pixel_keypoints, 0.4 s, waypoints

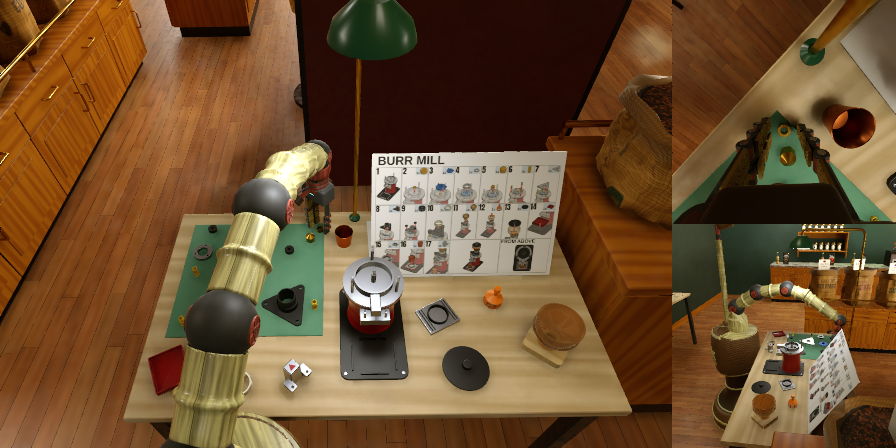R -50 1 1411, 1 67 74, 74 49 -46, 42. Base. Camera 1084, -1 -67 -75

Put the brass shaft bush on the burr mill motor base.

R482461503476494503490508503
